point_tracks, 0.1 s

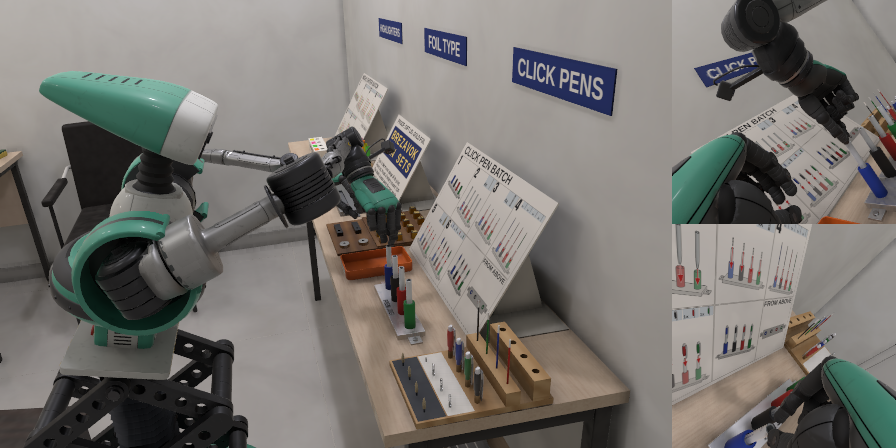R 109 31 1201, 11 93 35, 55 24 -80, 0, tips 15 36 125, 16 58 126, 6 44 71, -10 41 63, -21 40 57. L 49 -32 1344, 57 81 -13, -57 51 65, 8, tips 15 -35 125, 21 -58 125, 4 -59 126, -12 -59 122, -28 -61 110. Base. Camera 1446, -8 -91 -40
0: (382.2, 183.5, 1.159)
1: (383.6, 236.3, 1.209)
2: (389.5, 238.8, 1.193)
3: (0.015, 0.036, 0.125)
4: (0.016, 0.058, 0.126)
5: (0.006, 0.044, 0.071)
6: (-0.010, 0.041, 0.063)
7: (-0.021, 0.040, 0.057)
10: (326.8, 169.2, 1.359)
11: (352.0, 212.6, 1.353)
12: (359.1, 206.4, 1.334)
13: (0.015, -0.035, 0.125)
14: (0.021, -0.058, 0.125)
15: (0.004, -0.059, 0.126)
16: (-0.012, -0.059, 0.122)
17: (-0.028, -0.061, 0.110)
base: (0.000, 0.000, 0.000)

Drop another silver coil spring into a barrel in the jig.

0: (383.4, 177.6, 1.141)
1: (382.5, 230.5, 1.197)
2: (393.1, 234.8, 1.169)
3: (0.015, 0.023, 0.124)
4: (0.015, 0.070, 0.126)
5: (0.006, 0.044, 0.072)
6: (-0.010, 0.041, 0.065)
7: (-0.021, 0.040, 0.058)
10: (326.8, 169.2, 1.359)
11: (352.1, 212.6, 1.352)
12: (359.1, 206.4, 1.334)
14: (0.021, -0.058, 0.126)
